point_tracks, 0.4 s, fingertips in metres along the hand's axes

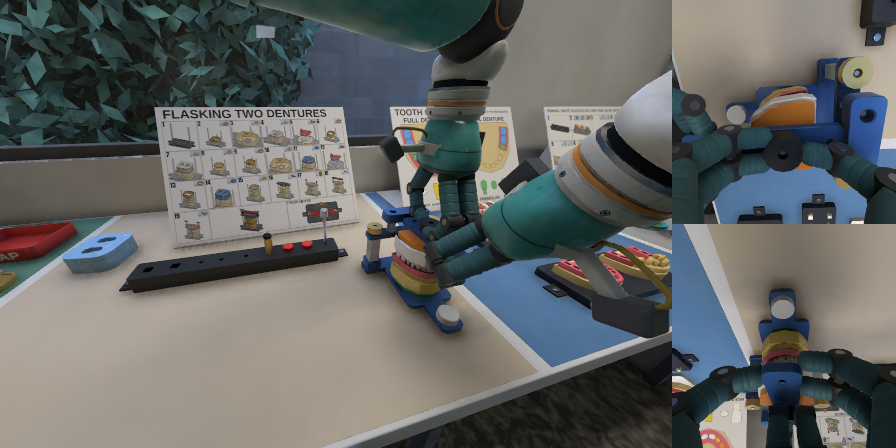R 151 53 270, -13 51 85, -97 13 -22, 25, tips 0 -23 130, 12 18 130, -12 19 130. L 133 11 322, 1 89 46, -15 -45 88, 20, tips 0 20 128, 12 -17 130, -12 -17 130. Base. Head 0 28. Camera 1069, 0 -88 -47
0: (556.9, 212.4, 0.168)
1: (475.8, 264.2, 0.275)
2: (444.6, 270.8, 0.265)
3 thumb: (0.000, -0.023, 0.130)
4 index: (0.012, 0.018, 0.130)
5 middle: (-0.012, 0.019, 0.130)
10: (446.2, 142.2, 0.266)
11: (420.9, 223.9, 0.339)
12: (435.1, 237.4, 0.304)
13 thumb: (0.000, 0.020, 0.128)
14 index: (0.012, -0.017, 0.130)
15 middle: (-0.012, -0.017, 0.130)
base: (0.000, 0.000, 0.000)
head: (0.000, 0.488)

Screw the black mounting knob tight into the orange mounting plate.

0: (556.9, 212.1, 0.168)
1: (470.8, 265.0, 0.273)
2: (449.8, 269.4, 0.266)
3 thumb: (0.000, -0.017, 0.128)
4 index: (0.012, 0.015, 0.129)
5 middle: (-0.012, 0.013, 0.128)
10: (446.6, 144.3, 0.266)
11: (431.7, 228.9, 0.330)
12: (423.7, 235.0, 0.314)
13 thumb: (0.000, 0.008, 0.123)
14 index: (0.012, -0.007, 0.126)
15 middle: (-0.012, -0.006, 0.126)
